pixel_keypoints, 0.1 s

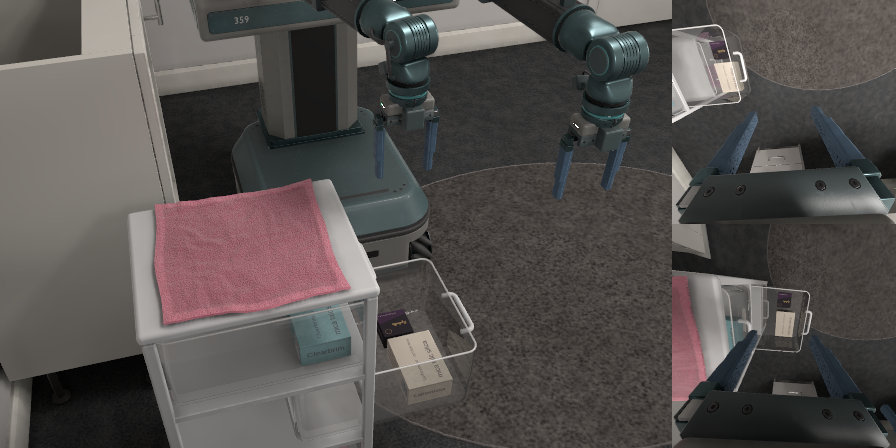R 118 -101 1246, 1 77 64, 96 -18 19, 78. L 413 -63 1193, 2 76 65, 96 -18 19, 80. Camera 1404, -1 -76 -65

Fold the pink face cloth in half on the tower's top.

R567325497538420498591408497 L760352500
